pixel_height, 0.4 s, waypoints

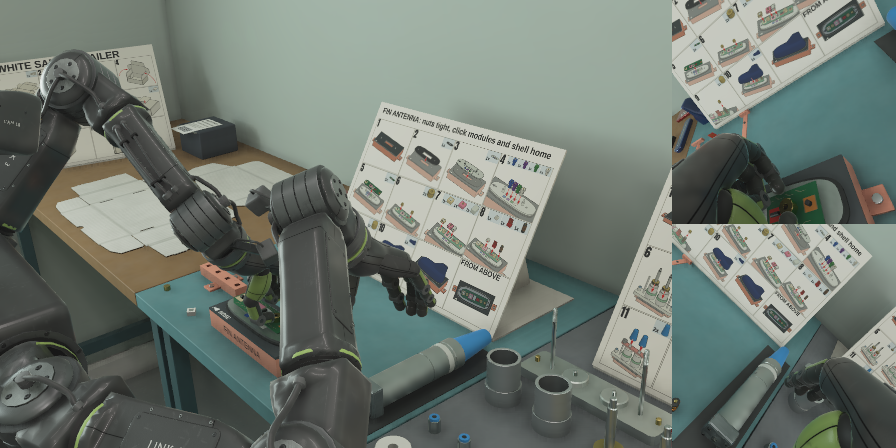R 16 489 824, 0 100 1, 69 -1 73, 96, tips 15 -12 123, 21 106 124, 4 106 125, -13 107 122, -28 104 102. L -124 587 1017, -1 100 1, -63 1 -78, 8, tips 18 -30 107, 18 -63 108, 6 -43 74, -10 -40 66, -21 -39 59. Base. Camera 641, -2 40 92, 100 6 0

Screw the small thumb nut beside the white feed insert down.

R372322152t500500500 L274318054500403500500t500500500i501500500m500500500r500500499l500500500 B500500500
